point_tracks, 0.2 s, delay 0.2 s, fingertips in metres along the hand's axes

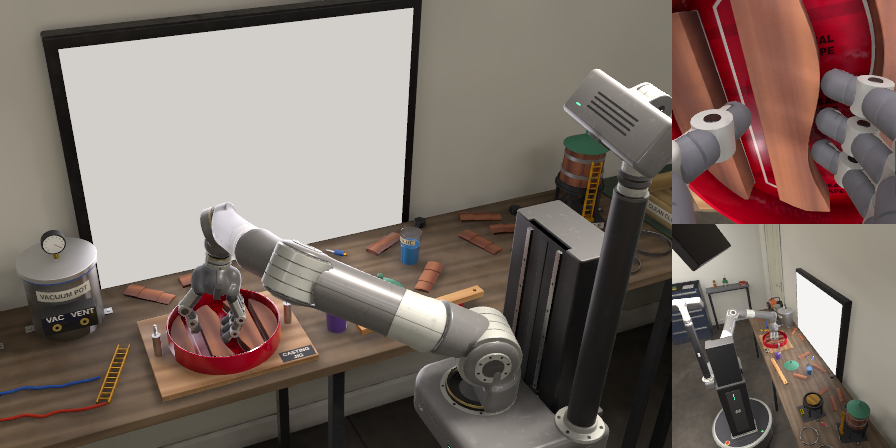R -295 241 1869, -16 86 48, 97 5 22, 49, tips 0 -37 176, 30 35 178, 0 35 178, -30 35 178. Base. Camera 1226, 1 -86 -51
0: (214.8, 282.7, 1.812)
1: (195.8, 324.3, 1.862)
2: (225.1, 325.0, 1.877)
3 thumb: (0.000, -0.037, 0.176)
4 index: (0.030, 0.035, 0.178)
5 middle: (0.000, 0.035, 0.178)
6 ring: (-0.030, 0.035, 0.178)
base: (0.000, 0.000, 0.000)

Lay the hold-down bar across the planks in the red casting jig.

0: (219.1, 282.7, 1.809)
1: (191.4, 321.3, 1.851)
2: (219.9, 326.0, 1.872)
base: (0.000, 0.000, 0.001)
